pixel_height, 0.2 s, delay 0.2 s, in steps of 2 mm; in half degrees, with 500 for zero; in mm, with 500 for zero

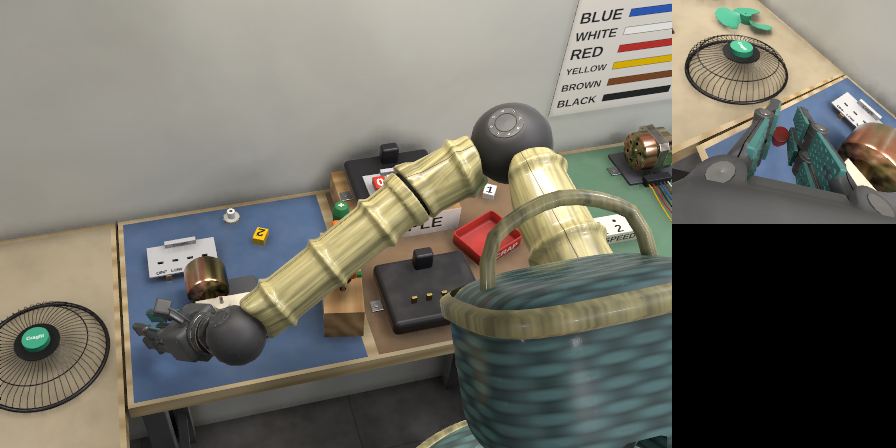R -294 1025 748, -68 57 46, 55 -1 83, 20. Camera 1950, 1 72 70, 100 -1 0

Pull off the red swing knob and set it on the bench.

R154343443500502500480
